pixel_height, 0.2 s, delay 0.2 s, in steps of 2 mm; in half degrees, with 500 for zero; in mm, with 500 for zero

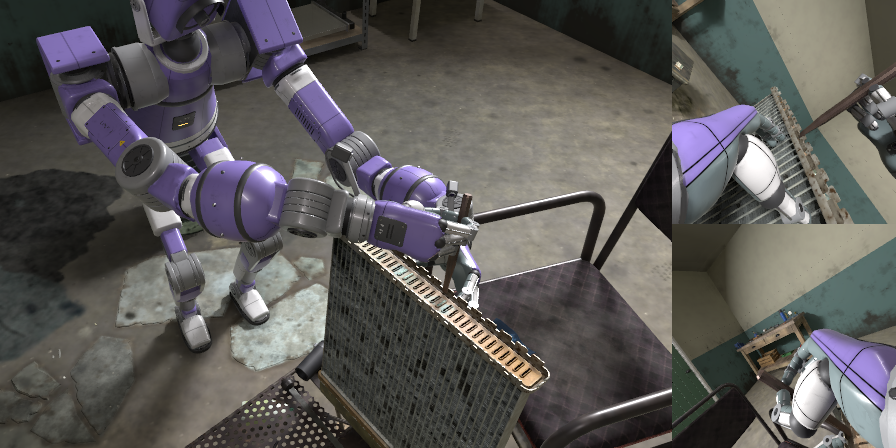R 178 542 592, 85 33 41, 50 -23 -83, 1, tips 17 33 107, 19 54 108, 6 45 63, -10 43 55. L 133 674 584, -76 -11 -64, -65 -1 76, 91, tips 15 7 124, 21 -99 125, 4 -99 125, -12 -100 121. Camera 1495, -1 68 74, 100 1 0

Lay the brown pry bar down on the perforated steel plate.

R466204491500498492499t501515493i507477475m500499500r500500500 L430286410500500500499t500499499i500500500m500500500r500500500
